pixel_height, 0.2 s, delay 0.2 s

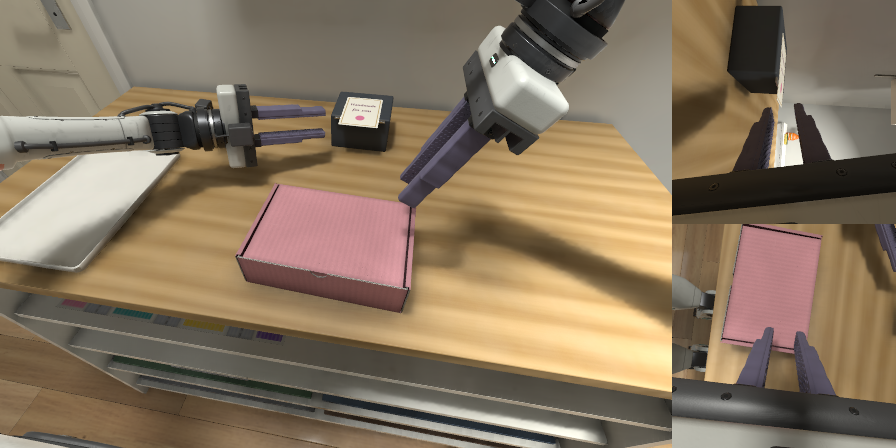R 95 248 288, -41 91 8, 20 0 98, 29. L -34 293 517, 95 10 30, 4 -98 20, 29. Base. Head 10 48. Camera 383, 0 74 67, 100 0 0

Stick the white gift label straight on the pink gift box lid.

R412184136 L329124081499499500500 B500500500 E499499
